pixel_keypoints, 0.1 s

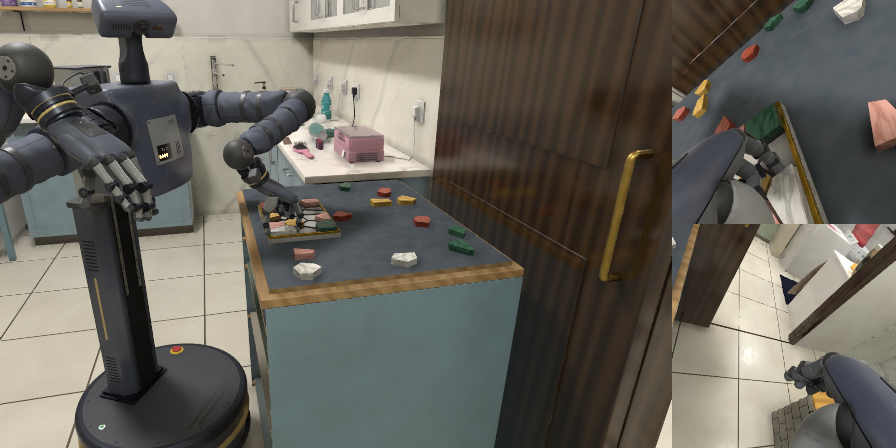R -334 -28 718, -1 93 36, 96 11 -25, 96, tips 15 -12 123, 21 106 124, 4 106 125, -13 107 122, -28 104 102. L -137 11 1221, -3 93 37, -94 10 -33, 42, tips 15 -7 125, 15 -83 125, 7 -45 63, -10 -42 56, -22 -41 52. Base. Camera 1334, 1 -93 -36

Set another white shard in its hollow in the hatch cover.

R268353500 L446438500438507502455504498t500497500i500503500m500500500r500500500l501501501 B500500500
